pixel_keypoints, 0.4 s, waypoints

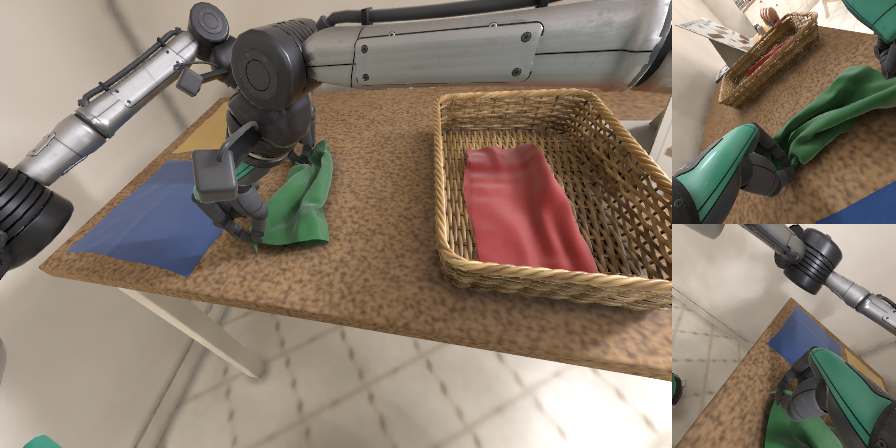R -112 15 360, 14 66 73, -97 -6 25, 0, tips 14 41 123, 17 55 124, 7 45 63, -10 43 56, -22 42 51. L -69 -123 504, 9 66 75, -98 -10 20, 0, tips 16 -39 123, 17 -53 124, 7 -45 63, -10 -43 56, -22 -42 51. Base. Head 22 28. Camera 1095, -14 -66 -74

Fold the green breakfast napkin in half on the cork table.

R360375442t502506498i501494498m500500500r500500500l500500500 L441274452453381461463382460t500492497i501506498m500501500r500500500l500500500 E500500
